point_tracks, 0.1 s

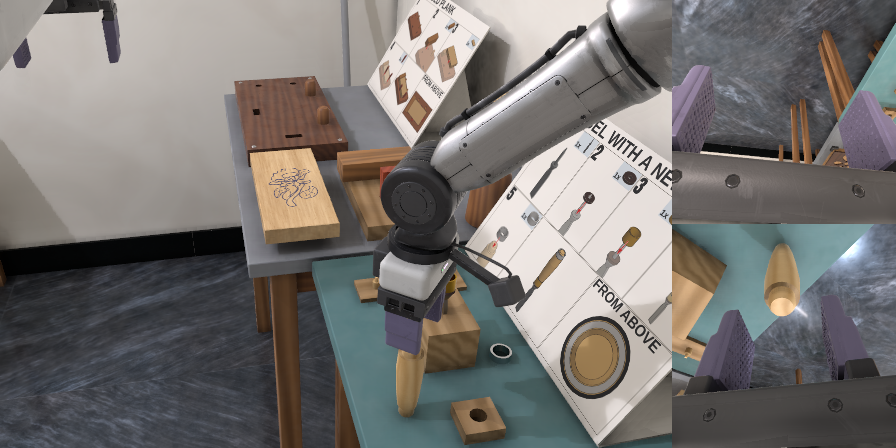R 88 111 726, -1 85 53, -48 46 -75, 52. L -322 -208 779, 0 85 53, 98 -10 17, 94. Camera 623, 0 -85 -53
0: (421.7, 231.4, 0.662)
1: (425.7, 304.2, 0.752)
2: (400.5, 340.9, 0.699)
10: (43.9, -57.3, 0.716)
11: (116.4, 47.7, 0.789)
12: (16.8, 52.9, 0.770)

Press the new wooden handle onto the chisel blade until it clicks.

0: (421.2, 236.1, 0.666)
1: (425.2, 308.0, 0.756)
2: (400.1, 344.8, 0.702)
10: (43.8, -57.3, 0.716)
11: (116.2, 47.8, 0.789)
12: (16.6, 53.0, 0.770)
